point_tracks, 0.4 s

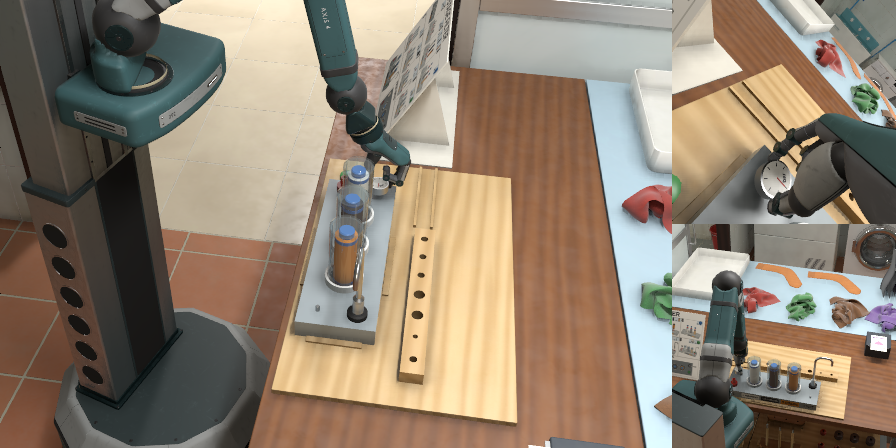R 93 -78 1637, -19 73 65, 98 16 10, 18, tips 4 21 125, 29 63 125, 7 45 69. Base. Camera 1096, 3 -75 -66
0: (394.9, 136.8, 1.559)
1: (371.7, 183.0, 1.635)
2: (390.1, 186.2, 1.639)
3: (0.004, 0.021, 0.125)
4: (0.029, 0.063, 0.125)
5: (0.007, 0.045, 0.069)
base: (0.000, 0.000, 0.000)

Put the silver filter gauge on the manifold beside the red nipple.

0: (394.6, 137.2, 1.558)
1: (373.6, 183.7, 1.635)
2: (387.3, 186.1, 1.638)
3: (0.021, 0.037, 0.121)
4: (0.018, 0.050, 0.120)
5: (0.007, 0.045, 0.068)
